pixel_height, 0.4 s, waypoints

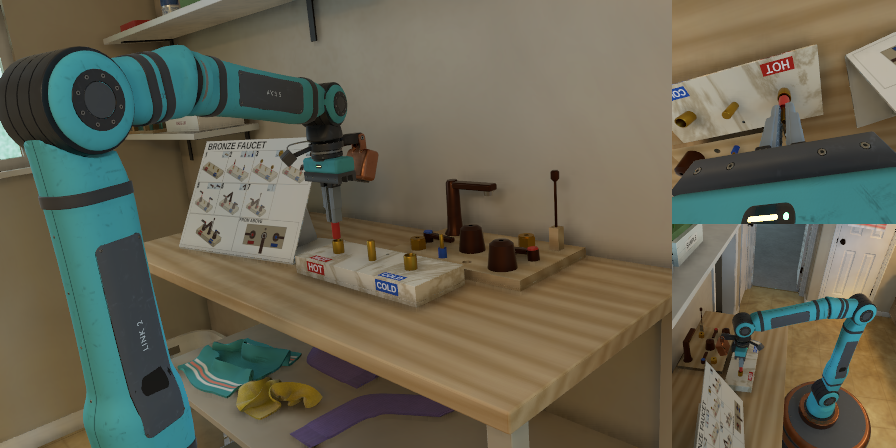R -34 263 1167, 0 100 0, -63 0 77, 7. Base. Camera 382, -3 23 97, 99 11 0

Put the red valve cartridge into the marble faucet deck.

R334223101500500500493 B500500500
